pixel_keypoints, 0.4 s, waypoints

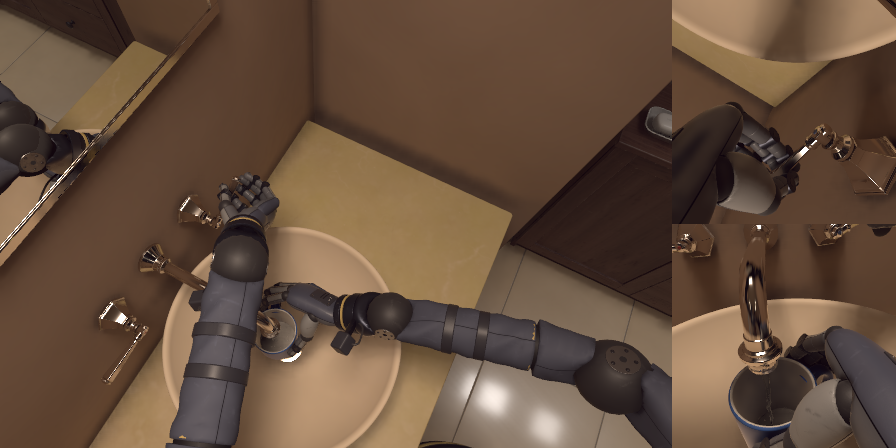R -107 187 833, -61 61 51, -64 -76 14, 72, tips 14 -1 125, 21 86 125, 4 84 125, -13 101 122, -28 104 102. L -182 -56 783, -55 -68 49, -56 -14 -82, 0, tips 15 -42 123, 22 -52 125, 5 -58 124, -12 -62 121, -27 -55 109. Camera 1784, 3 -39 -92

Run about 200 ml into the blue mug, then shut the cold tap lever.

R480601498453680500427628497t500537497i500480498m500490498r500497501l500499501 L423534495384451482394451482t503473486i498517492m499506497r501505498l500501500
